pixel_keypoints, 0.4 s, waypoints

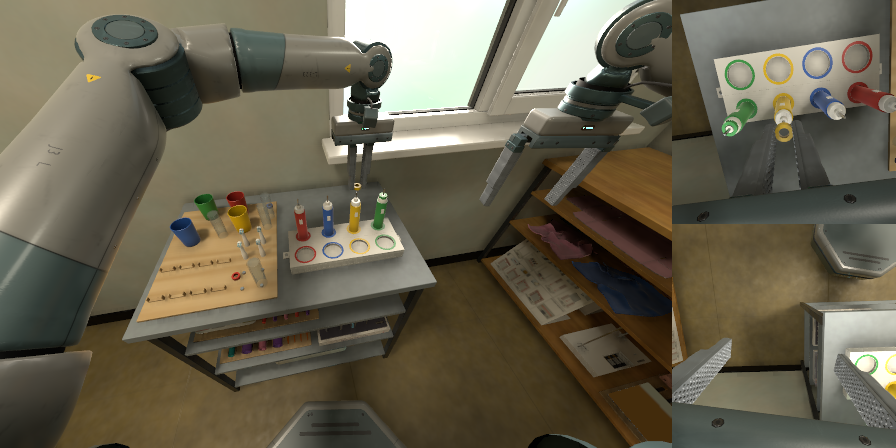R 379 -53 460, 0 72 70, -100 1 -1, 128. L 56 -108 592, -1 72 70, -98 13 -14, 20. Base. Camera 1324, 0 -71 -70

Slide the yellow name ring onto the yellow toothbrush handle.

R723375499717459499647460499 L524376507515441508525440505 B500500500
